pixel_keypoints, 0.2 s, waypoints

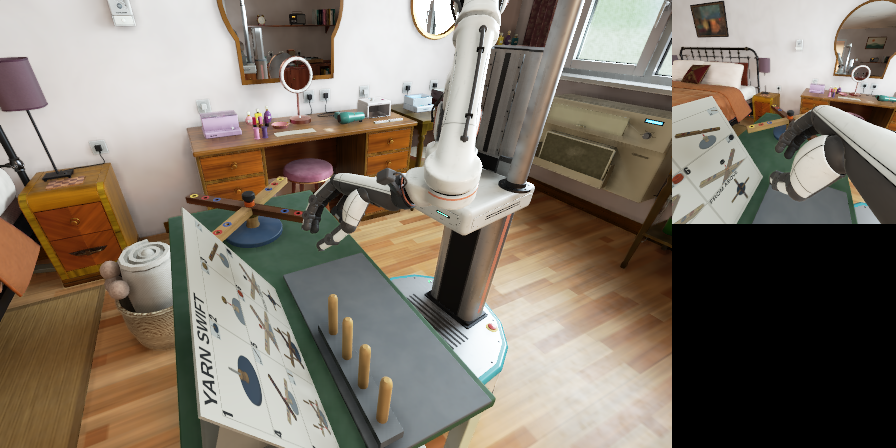R -37 19 700, -60 72 34, -43 -65 62, 35, tips 21 38 177, 34 94 178, 9 94 178, -14 58 93, -30 56 85. Base. Camera 577, 0 -85 -53

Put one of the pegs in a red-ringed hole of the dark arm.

R534468472502547459488519458t500500500i500499500m500499500r500500500l501500500 B500500500
